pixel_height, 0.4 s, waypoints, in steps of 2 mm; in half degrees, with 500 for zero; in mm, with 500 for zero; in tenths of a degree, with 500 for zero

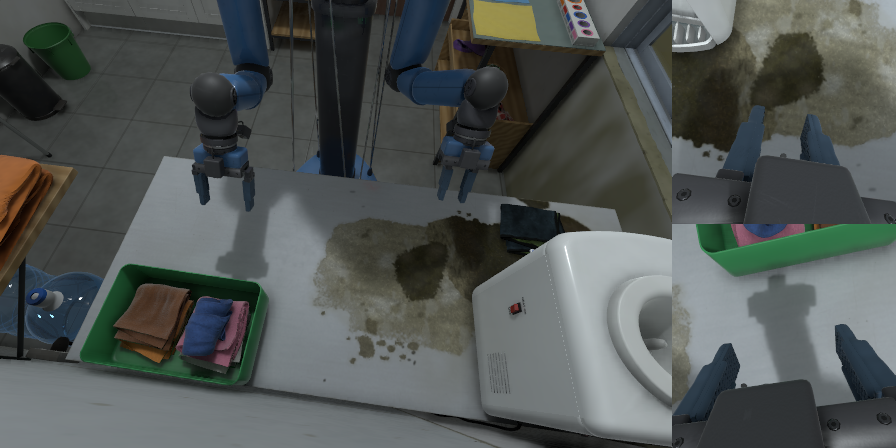R -229 594 360, -7 88 -47, -99 0 15, 92. L 276 588 380, -8 85 -53, -99 0 15, 36. Base. Camera 1540, 2 89 46, 100 -2 0

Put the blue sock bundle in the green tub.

R231183472497500501500 L451194476 B500500500
